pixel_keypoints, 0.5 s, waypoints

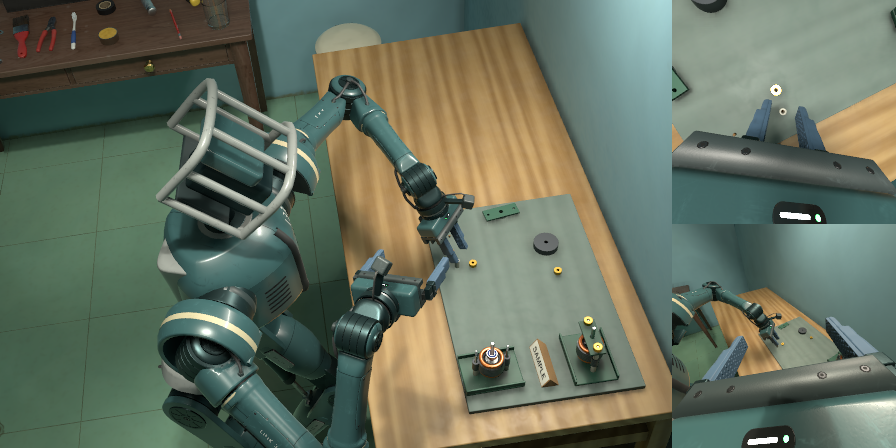R 129 64 1536, 45 -51 73, 87 9 -48, 110. L 272 61 2010, 46 73 50, -52 68 -52, 35. Base. Camera 1635, -10 -66 -75

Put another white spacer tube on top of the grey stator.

R545614500 L597491510613559511622538508 B500500500
